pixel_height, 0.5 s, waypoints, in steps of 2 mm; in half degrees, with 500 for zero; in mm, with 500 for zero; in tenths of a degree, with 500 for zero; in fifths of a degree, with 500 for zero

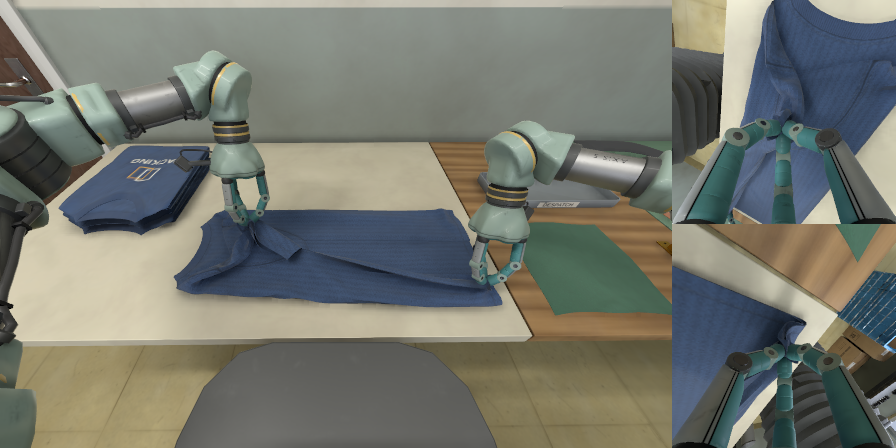R 295 433 287, 0 92 -39, 0 -39 -92, 3, tips 0 -7 147, 7 7 147, -9 6 147. L -183 364 383, 0 95 -30, -73 21 65, 2, tips 0 6 147, 9 -6 147, -8 -6 147. Base. Head 0 45. Camera 1285, 0 71 70, 100 0 0

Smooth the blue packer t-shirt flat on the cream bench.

R481274421492500500529t500527482i470480473m531481474 L255220438493500500529t500475482i470519474m531519473 B500500500 E499500
